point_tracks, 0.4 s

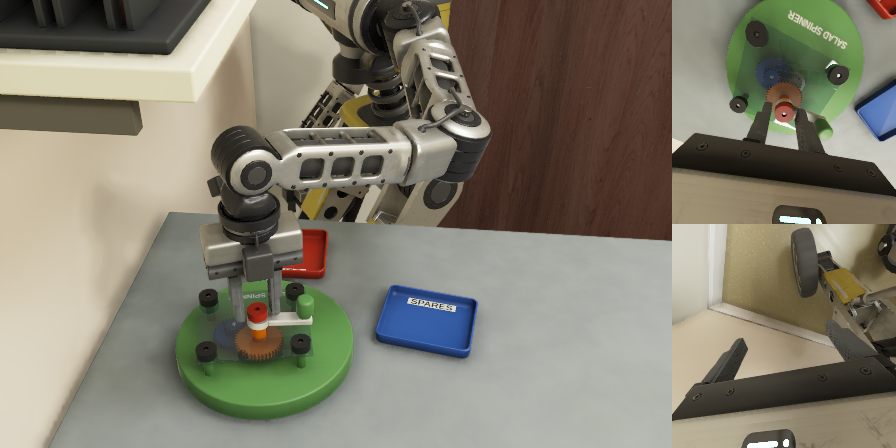R -93 -11 1873, 0 82 58, 45 52 -73, 110. L -99 103 871, -1 82 58, 95 -17 25, 33. Base. Camera 1532, 0 -82 -58
0: (298.9, 180.6, 1.804)
1: (290.2, 206.8, 1.920)
2: (310.5, 231.7, 1.826)
10: (249.6, 227.1, 0.801)
11: (276.5, 301.5, 0.877)
12: (234.4, 309.9, 0.864)
base: (0.000, 0.000, 0.000)

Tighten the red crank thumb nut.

10: (249.5, 227.0, 0.802)
11: (264.2, 292.5, 0.892)
12: (246.5, 319.6, 0.851)
